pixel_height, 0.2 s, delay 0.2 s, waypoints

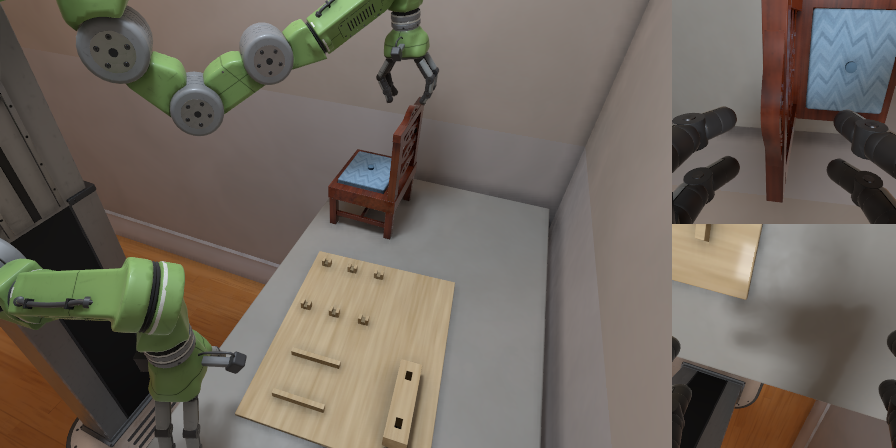R -206 606 301, 1 100 1, -3 1 -100, 126, tips 18 -74 147, 18 74 147, -18 74 147, -18 -74 147. L 168 381 922, 15 99 3, -91 12 40, 61, tips 18 39 146, 18 -38 147, -18 -38 147, -18 38 146. Base. Camera 735, 0 64 77, 100 0 0

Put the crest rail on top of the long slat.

R197404128500500500500 L389093356486500470509t500504500i500495500m500495500r500505500 B500500500
